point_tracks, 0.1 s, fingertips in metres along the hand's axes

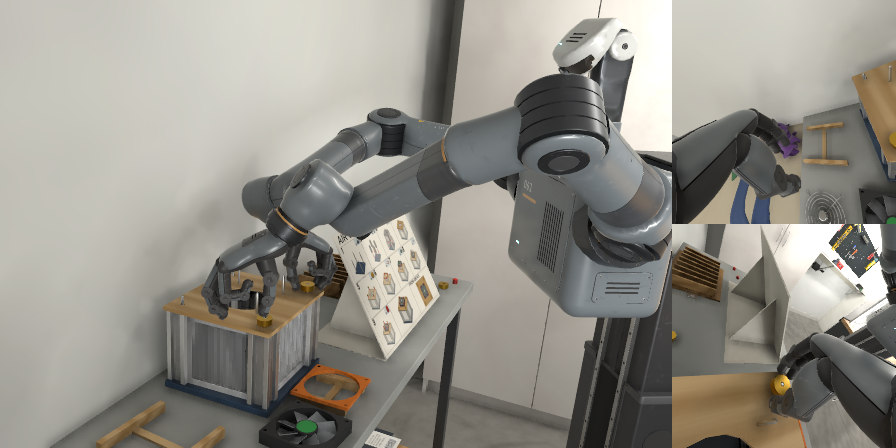R -59 120 1313, -5 96 28, 88 -9 46, 34, tips 16 21 123, 26 72 125, 6 72 124, -13 40 66. L -142 127 975, -6 95 29, 99 3 10, 44, tips 17 -16 124, 26 -77 125, 6 -77 124, -13 -40 67. Base. Camera 697, 6 -95 -29
0: (308.9, 225.6, 1.279)
1: (294.6, 282.9, 1.300)
2: (318.2, 279.5, 1.326)
3 thumb: (0.016, 0.021, 0.123)
4 index: (0.026, 0.072, 0.125)
5 middle: (0.006, 0.072, 0.124)
6 ring: (-0.013, 0.040, 0.066)
10: (243.9, 231.7, 0.941)
11: (263.3, 306.5, 0.979)
12: (221.0, 305.6, 0.972)
13 thumb: (0.017, -0.016, 0.124)
14 index: (0.026, -0.077, 0.125)
15 middle: (0.006, -0.077, 0.124)
16 ring: (-0.013, -0.040, 0.067)
base: (0.000, 0.000, 0.000)

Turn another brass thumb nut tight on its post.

0: (309.0, 226.3, 1.280)
1: (297.6, 285.3, 1.293)
2: (314.8, 278.3, 1.335)
3 thumb: (0.016, 0.022, 0.123)
10: (244.0, 231.4, 0.941)
11: (263.5, 306.1, 0.979)
12: (221.1, 305.3, 0.972)
